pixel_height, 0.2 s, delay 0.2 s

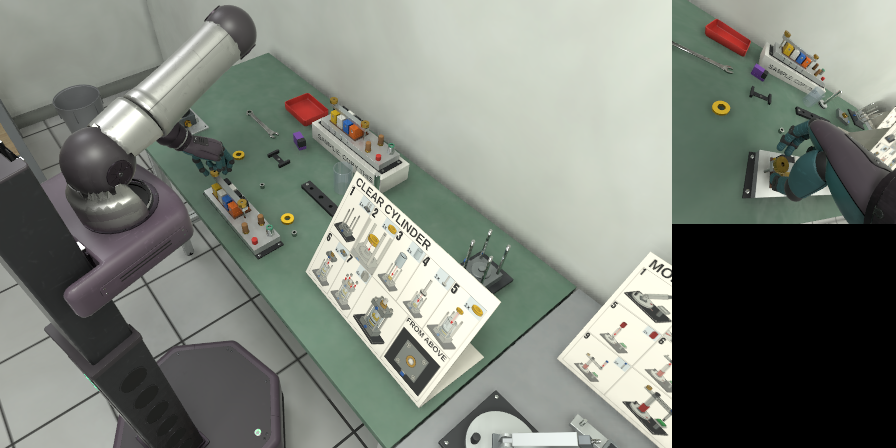R -334 920 1007, 2 100 1, 96 -3 26, 34, tips 15 23 124, 24 72 126, 6 71 125, -10 40 66, -21 39 59. Base. Camera 1009, 0 75 66, 100 0 0

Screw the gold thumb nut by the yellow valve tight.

R214170090500370500501t500500501i499501500m500501500r500500500l500500500 B500500500
